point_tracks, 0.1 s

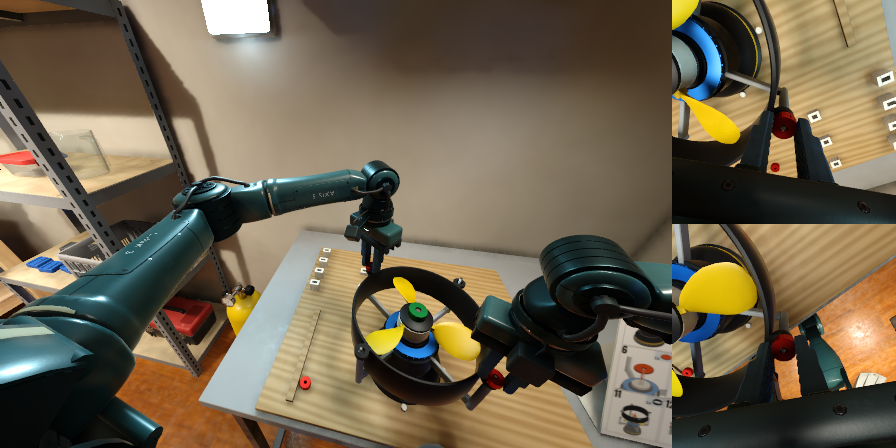R 236 222 328, -1 83 56, 81 34 -49, 22. L 84 95 531, 1 85 52, -63 -40 67, 22. Base. Camera 588, 0 -84 -54
0: (538.8, 327.6, 0.261)
1: (480.2, 365.2, 0.338)
2: (513.5, 384.4, 0.318)
10: (374.2, 219.3, 0.468)
11: (363.9, 258.4, 0.545)
12: (377.0, 267.6, 0.517)
base: (0.000, 0.000, 0.000)

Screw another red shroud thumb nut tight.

0: (538.7, 326.9, 0.262)
1: (476.3, 362.2, 0.342)
2: (518.2, 386.4, 0.316)
10: (374.3, 219.6, 0.467)
11: (362.4, 257.5, 0.548)
12: (378.8, 269.3, 0.512)
